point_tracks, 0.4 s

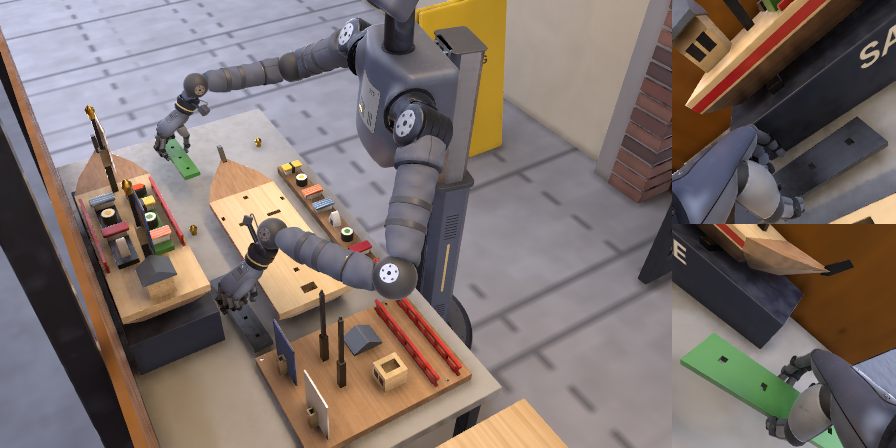R -494 -220 1946, 1 74 67, -86 35 -37, 44, tips 15 16 124, 24 75 125, 6 75 125, -10 41 58, -21 40 53. L -239 196 1549, 1 74 67, 85 -36 38, 39, tips 15 -9 125, 15 -84 126, 7 -43 74, -10 -41 66, -21 -39 60. Base. Camera 1205, -1 -74 -67
0: (167.6, 118.4, 1.866)
1: (184.8, 148.3, 1.958)
2: (164.9, 154.8, 1.934)
3: (0.015, 0.016, 0.124)
4: (0.024, 0.075, 0.125)
5: (0.006, 0.075, 0.125)
6: (-0.010, 0.041, 0.058)
7: (-0.021, 0.040, 0.053)
10: (231.5, 268.8, 1.469)
11: (248.4, 297.8, 1.561)
12: (226.5, 307.6, 1.538)
13: (0.015, -0.009, 0.125)
14: (0.015, -0.084, 0.126)
15: (0.007, -0.043, 0.074)
16: (-0.010, -0.041, 0.066)
17: (-0.021, -0.039, 0.060)
base: (0.000, 0.000, 0.000)

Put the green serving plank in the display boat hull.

0: (177.0, 123.0, 1.785)
1: (192.3, 154.9, 1.874)
2: (176.4, 160.1, 1.856)
3: (0.017, 0.042, 0.118)
4: (0.023, 0.061, 0.123)
5: (0.006, 0.062, 0.121)
6: (-0.010, 0.041, 0.057)
7: (-0.021, 0.041, 0.051)
10: (231.5, 268.7, 1.469)
11: (248.4, 297.8, 1.560)
12: (226.4, 307.6, 1.538)
